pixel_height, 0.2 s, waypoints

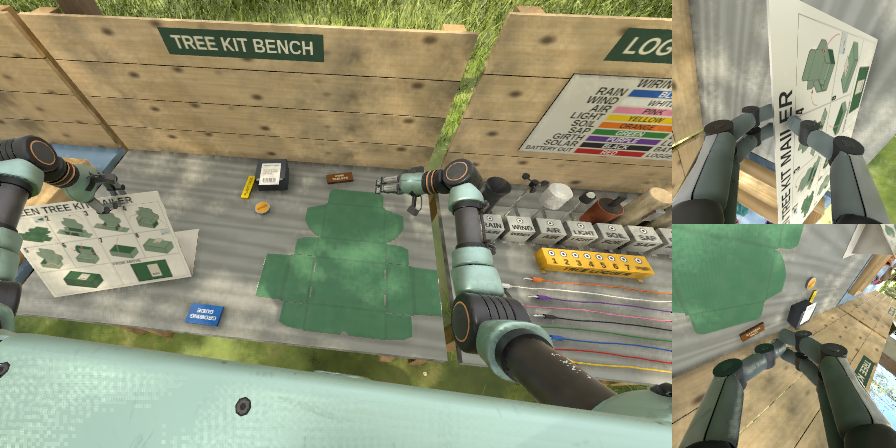R 131 590 516, -67 61 41, -73 -63 -25, 0, tips 0 -6 144, 12 2 146, -12 2 146. L -607 575 464, -3 95 32, 10 32 -94, 10, tips 0 12 143, 12 -16 147, -12 -15 146. Base. Head 7 56. Camera 836, 0 83 55, 100 0 0

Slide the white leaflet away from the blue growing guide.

R380188246t500500500i500499500m500499500 L116198263500500500515t500508502i500494500m500493500 B500500500 E499500
